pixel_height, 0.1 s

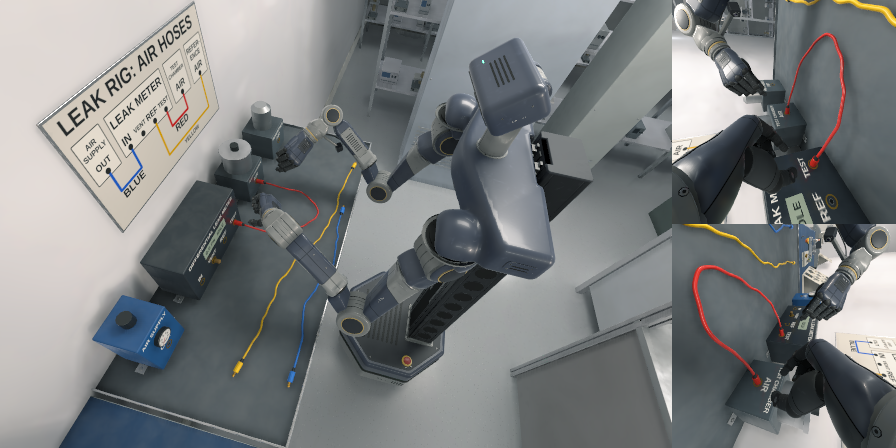R -119 810 816, -72 68 15, -21 0 -98, 14, tips 15 26 124, 15 67 125, 7 43 74, -10 40 66, -22 39 59. L -175 812 593, -71 67 20, -27 0 -96, 14, tips 15 -26 124, 15 -67 125, 7 -43 74, -10 -40 66, -21 -39 60. Base. Camera 943, 7 81 58, 100 -9 0

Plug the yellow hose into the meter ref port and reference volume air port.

R282162137500500501501t500500500i500500500m500500500r500500500l500500500 L257213136500500501499t500500499i500500501m499500500r500500500l500500499 B467476500
